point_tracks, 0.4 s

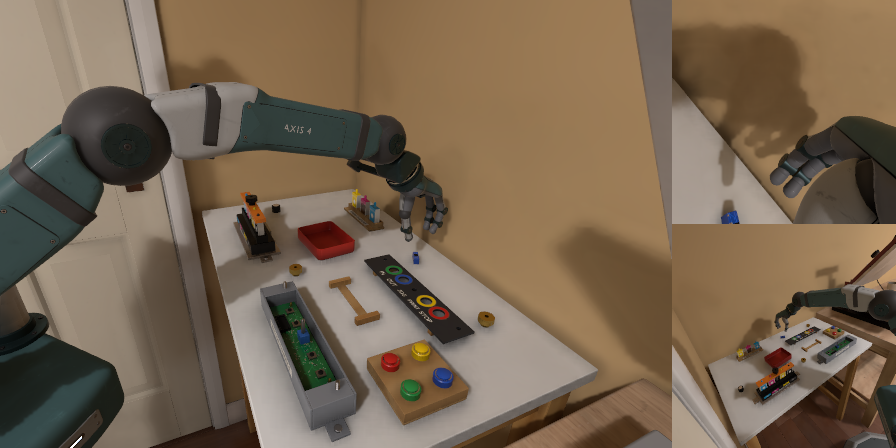R 167 12 744, 5 88 46, 82 -30 48, 42, tips 15 18 124, 24 75 125, 6 75 125. Base. Camera 1263, 0 -90 -43
0: (422.1, 172.1, 0.688)
1: (407.4, 234.0, 0.729)
2: (429.7, 224.4, 0.759)
3: (0.015, 0.018, 0.124)
4: (0.024, 0.075, 0.125)
5: (0.006, 0.075, 0.125)
base: (0.000, 0.000, 0.000)

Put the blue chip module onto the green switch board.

0: (421.2, 179.7, 0.694)
1: (406.9, 240.5, 0.735)
2: (428.6, 231.0, 0.764)
3: (0.015, 0.019, 0.124)
4: (0.024, 0.074, 0.125)
5: (0.006, 0.074, 0.125)
